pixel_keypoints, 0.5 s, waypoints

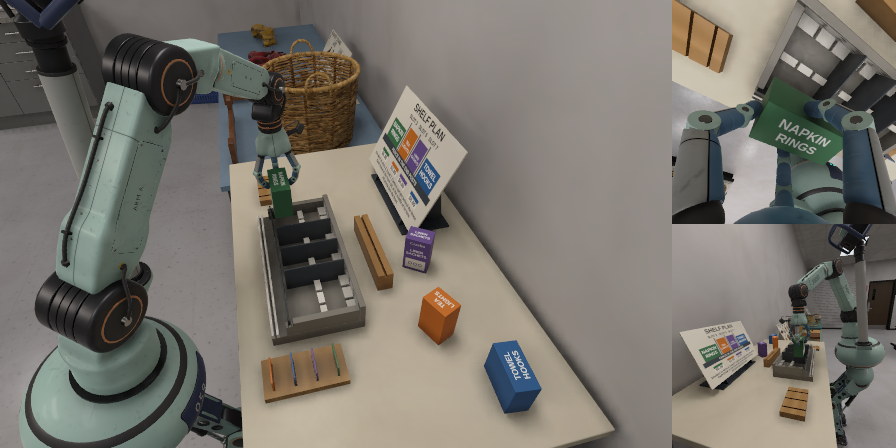R -157 -123 1087, 3 75 66, 23 64 -73, 54, tips 0 -36 146, 30 17 146, -30 17 146. Base. Camera 821, -3 -75 -66

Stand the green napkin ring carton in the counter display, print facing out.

R437378507441427502443445512t500510497i482493494m518493495 B500500500
